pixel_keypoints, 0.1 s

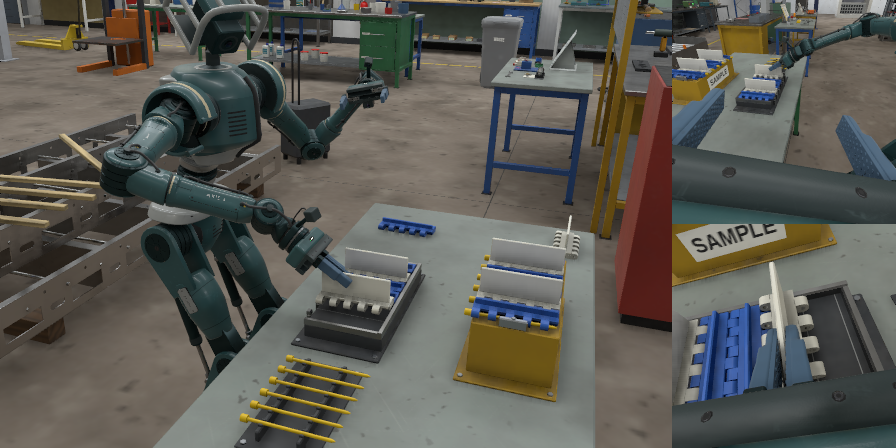R 21 113 1347, 78 62 -6, -34 35 -87, 6. L 77 -355 1924, -16 47 -87, -96 12 25, 110. Base. Camera 709, 2 -93 -37

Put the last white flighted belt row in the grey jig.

R464534504510585502507591506 L530299500 B500500500
